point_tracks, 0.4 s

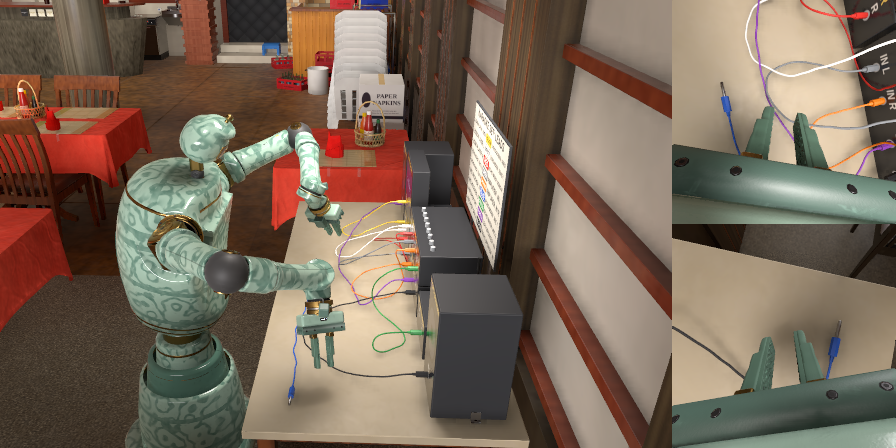R -30 340 1432, 9 99 -9, -92 5 -38, 23. L -5 25 1925, 34 61 72, 88 7 -47, 24. Base. Camera 1013, 0 -90 -43
0: (318.8, 312.4, 1.443)
1: (331.1, 360.4, 1.441)
2: (314.6, 362.8, 1.424)
10: (320.6, 207.7, 1.838)
11: (339.2, 231.0, 1.915)
12: (327.6, 230.0, 1.935)
base: (0.000, 0.000, 0.000)

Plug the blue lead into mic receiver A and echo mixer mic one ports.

0: (300.9, 315.2, 1.444)
1: (309.8, 364.4, 1.435)
2: (292.0, 364.7, 1.431)
10: (314.0, 219.9, 1.886)
11: (325.5, 240.6, 1.979)
12: (313.0, 240.0, 1.987)
